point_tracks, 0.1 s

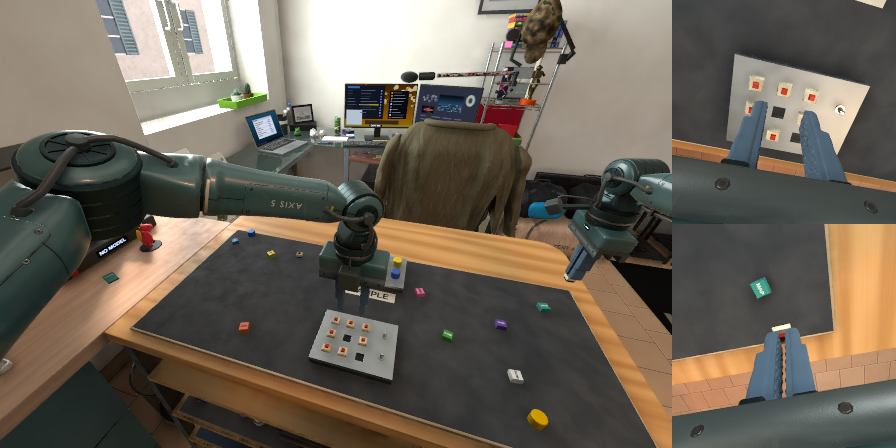R 495 99 568, 0 85 53, 27 -51 82, 5. L 30 149 513, -1 84 54, 96 15 -23, 30. Base. Camera 496, 0 -85 -53
0: (604.7, 221.5, 0.504)
1: (577.0, 274.8, 0.558)
2: (571.6, 266.8, 0.578)
10: (353.8, 252.1, 0.448)
11: (364.2, 305.7, 0.507)
12: (338.1, 299.8, 0.518)
base: (0.000, 0.000, 0.000)

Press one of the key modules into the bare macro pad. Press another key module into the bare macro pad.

0: (604.7, 221.5, 0.504)
1: (576.5, 274.0, 0.560)
2: (572.2, 267.6, 0.576)
10: (354.0, 252.2, 0.449)
11: (364.3, 305.9, 0.507)
12: (338.2, 299.9, 0.518)
